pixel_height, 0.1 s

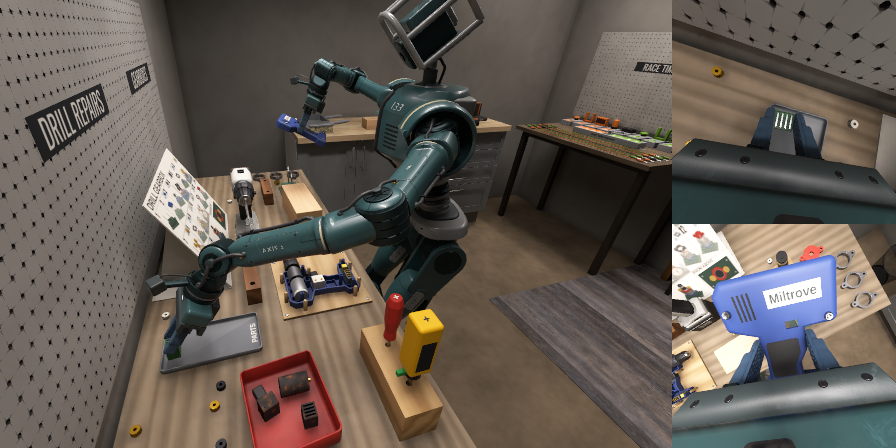R -117 292 1206, -41 91 -1, -1 0 100, 57. L -308 528 445, -52 83 -21, -38 -1 92, 27. Base. Camera 592, 1 50 87, 100 -3 0

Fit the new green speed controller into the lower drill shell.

R300126300500500500490 L167324106500500500474 B500500500
